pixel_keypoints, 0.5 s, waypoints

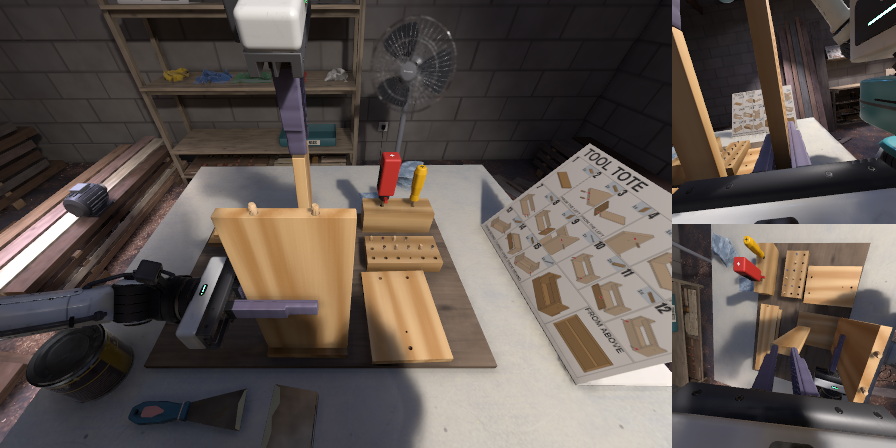R -52 -120 353, -1 51 86, 0 86 -51, 22. L -38 112 380, 100 0 -1, -1 68 -73, 15. Base. Head 0 43. Camera 529, 0 -73 -68

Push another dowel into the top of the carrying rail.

R451255569465376540462402546 L394610501473619517475601488 B500500500 E501500
